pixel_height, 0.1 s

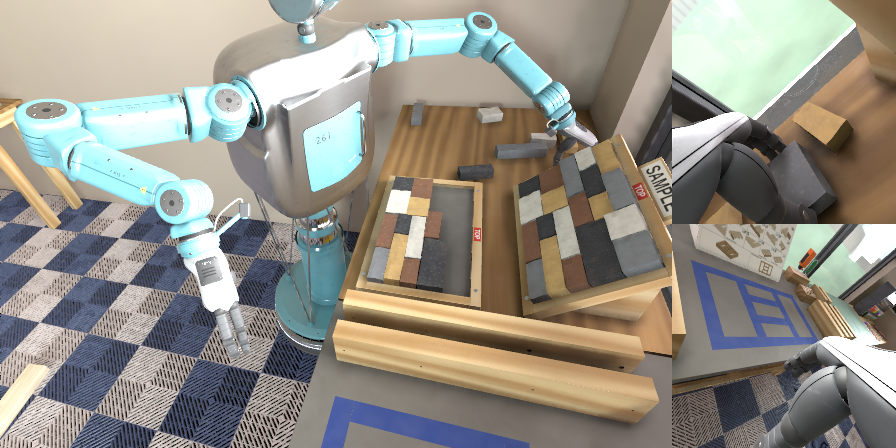R -228 551 381, 0 100 0, 33 0 -94, 96, tips 15 -12 123, 21 106 124, 4 106 125. L 631 698 958, 0 100 0, -97 0 23, 67, tips 15 -5 124, 21 -87 125, 4 -88 125. Base. Camera 715, -7 67 74, 100 10 0

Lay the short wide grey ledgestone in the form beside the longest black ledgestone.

R236319164 L572161024500500500485t501469496i500520498m500511498 B500500500
